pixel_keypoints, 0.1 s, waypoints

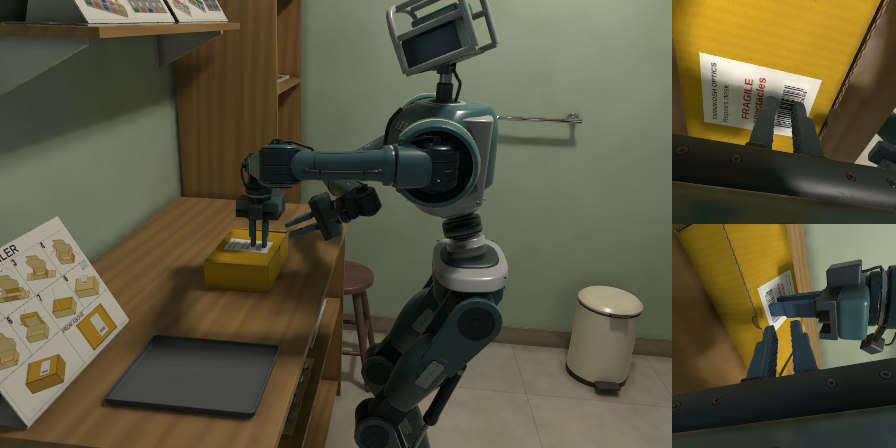R -113 11 1499, -91 33 24, -39 -89 -26, 16. L -202 48 1526, -4 94 34, 99 8 -10, 18. Base. Camera 649, 2 -94 -34

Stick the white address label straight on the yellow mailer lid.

R498482500458514500453496500 L422465501430530501415529501 B499500500
